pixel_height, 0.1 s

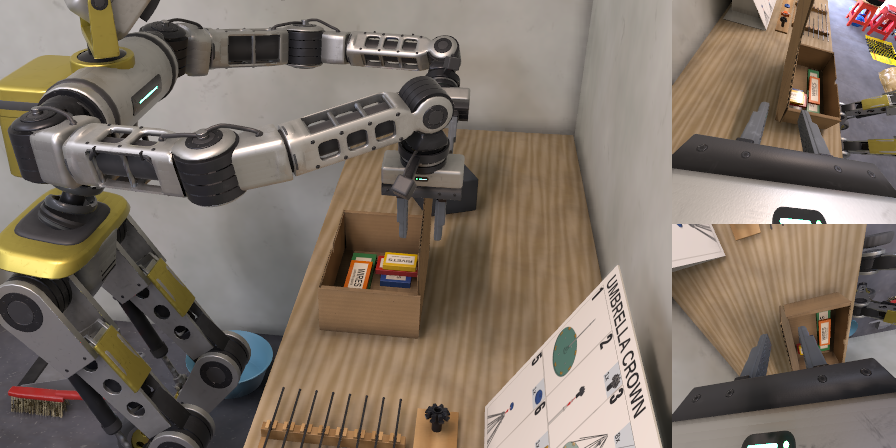R 119 623 1089, 2 99 15, -99 0 16, 39. L 181 662 1468, -14 58 -80, -99 0 17, 42. Base. Camera 858, 0 49 87, 100 1 0

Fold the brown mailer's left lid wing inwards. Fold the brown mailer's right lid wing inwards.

R420240214500500500491 L434156183500500500488 B500500500
